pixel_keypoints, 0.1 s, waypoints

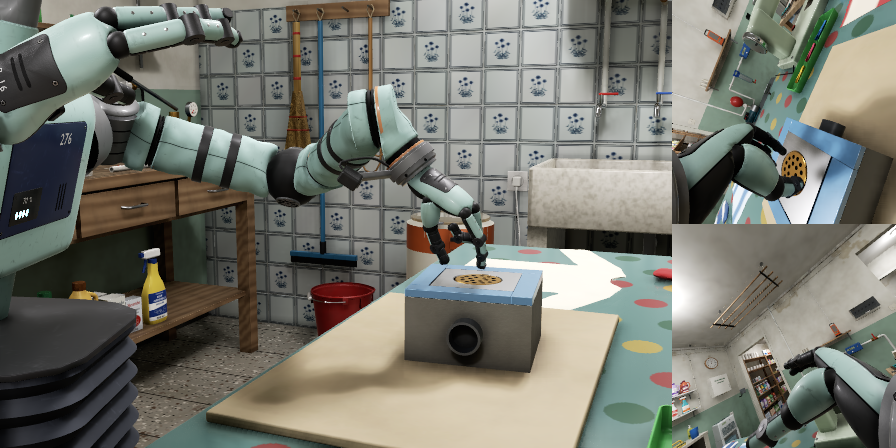R -108 -105 497, 56 -10 82, 76 -34 -56, 81, tips 13 -10 103, 18 89 104, 3 90 105. L 150 42 960, 17 92 35, -81 -7 58, 20, tips 13 -22 105, 13 -72 106, 6 -37 62. Camera 326, -1 -99 -16

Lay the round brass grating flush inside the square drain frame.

R164233500286307500385201500 L598417490603547493622550502t500492500i500515500m500500500
